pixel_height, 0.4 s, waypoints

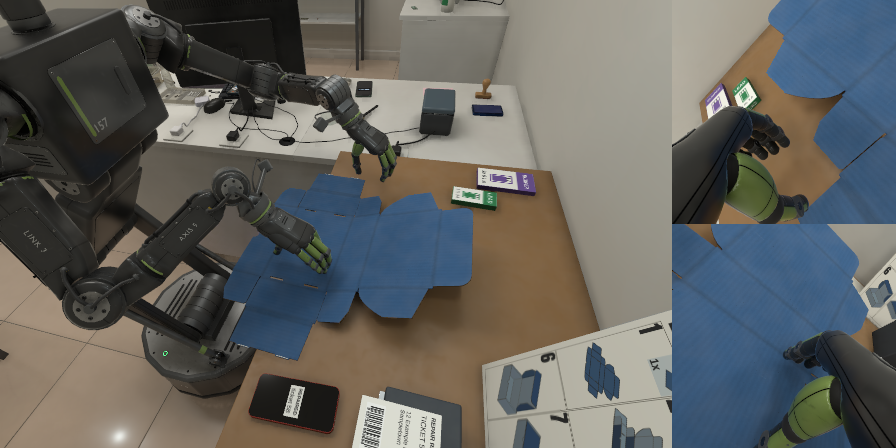R -108 572 461, 1 100 1, 97 -1 -26, 96, tips 15 -13 123, 21 101 126, 4 106 125, -12 107 122, -28 104 102. L 63 544 709, 2 100 -1, -89 2 46, 55, tips 15 -12 125, 21 -82 125, 4 -82 126, -12 -83 122, -28 -85 110. Base. Camera 609, -4 72 69, 100 6 0

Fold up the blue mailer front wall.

R305251016499503500500t500501500i500504499m500500501r500500500l500500500 L384168079501518502525t500513500i500487500m500487500r500487500l500490497 B500500500
